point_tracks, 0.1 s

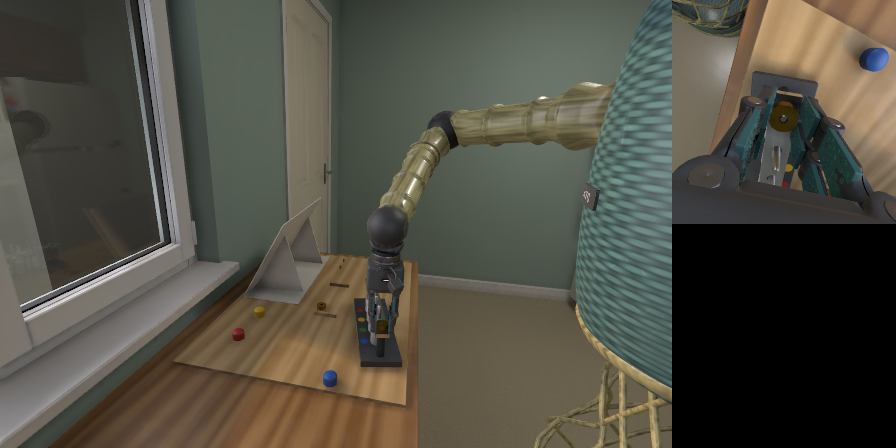R 109 226 780, -1 96 28, -99 -4 11, 27. Base. Camera 563, 1 -96 -28
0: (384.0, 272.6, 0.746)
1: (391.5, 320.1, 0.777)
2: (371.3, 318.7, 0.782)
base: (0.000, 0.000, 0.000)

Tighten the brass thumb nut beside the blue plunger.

0: (384.3, 273.1, 0.746)
1: (385.7, 320.2, 0.779)
2: (377.1, 319.4, 0.782)
